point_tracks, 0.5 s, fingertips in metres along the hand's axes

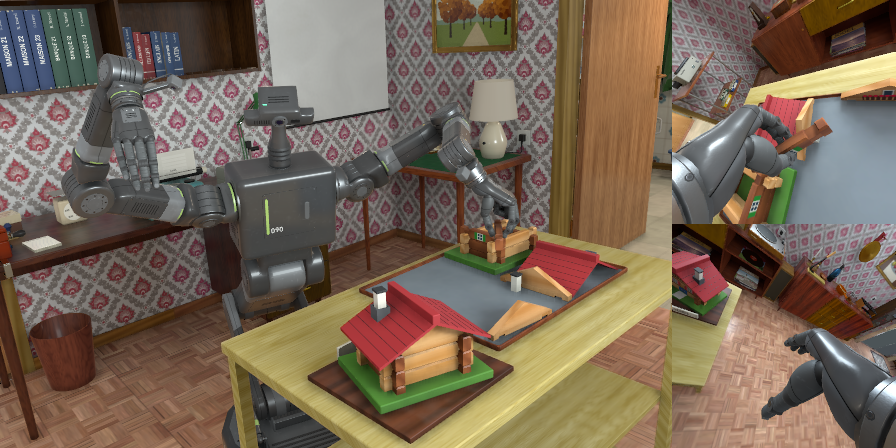R -367 -93 1145, 7 95 31, 38 26 -89, 96, tips 15 -12 123, 21 106 124, 4 106 125, -13 107 122, -28 104 102. L 407 19 1451, 7 95 30, -97 -1 24, 13, tips 15 -31 124, 24 -59 126, 7 -60 125, -10 -42 57, -22 -42 51. Base. Camera 1445, -7 -95 -31
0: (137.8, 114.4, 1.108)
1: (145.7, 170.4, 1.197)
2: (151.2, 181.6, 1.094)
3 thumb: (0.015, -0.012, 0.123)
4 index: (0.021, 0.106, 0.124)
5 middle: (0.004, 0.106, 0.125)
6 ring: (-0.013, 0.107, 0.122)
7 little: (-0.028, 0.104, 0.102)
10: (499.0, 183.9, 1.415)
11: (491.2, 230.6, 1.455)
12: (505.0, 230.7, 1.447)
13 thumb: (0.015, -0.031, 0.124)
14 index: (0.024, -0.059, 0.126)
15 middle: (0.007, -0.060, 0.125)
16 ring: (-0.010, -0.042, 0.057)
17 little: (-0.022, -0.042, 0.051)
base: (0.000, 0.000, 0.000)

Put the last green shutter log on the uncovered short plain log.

0: (138.0, 114.4, 1.108)
1: (145.9, 170.3, 1.197)
2: (151.4, 181.6, 1.094)
10: (506.7, 173.1, 1.517)
11: (502.3, 217.4, 1.552)
12: (509.6, 216.5, 1.554)
13 thumb: (0.016, -0.044, 0.121)
14 index: (0.023, -0.052, 0.123)
15 middle: (0.006, -0.053, 0.122)
16 ring: (-0.011, -0.042, 0.056)
